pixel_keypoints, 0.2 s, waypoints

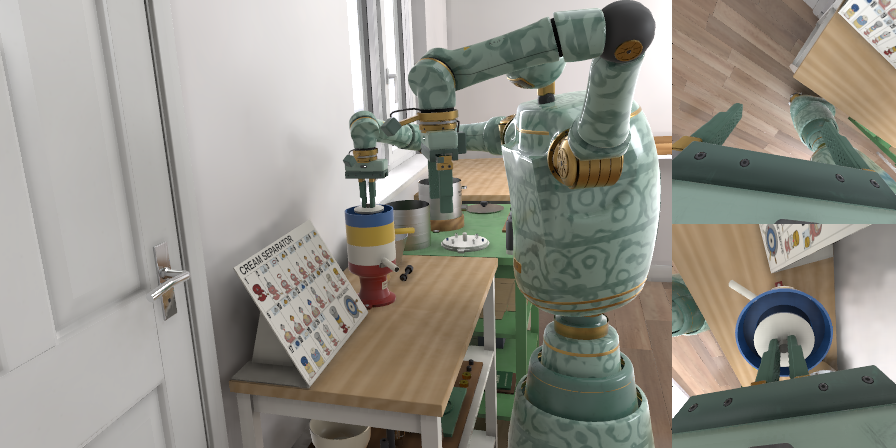R 90 -57 1776, 7 97 24, -94 -2 35, 12. L 183 -45 1114, 8 97 24, 0 -24 97, 110. Base. Camera 662, -8 -97 -24

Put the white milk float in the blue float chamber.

R529409501535473502528473500 L600358500 B500500500
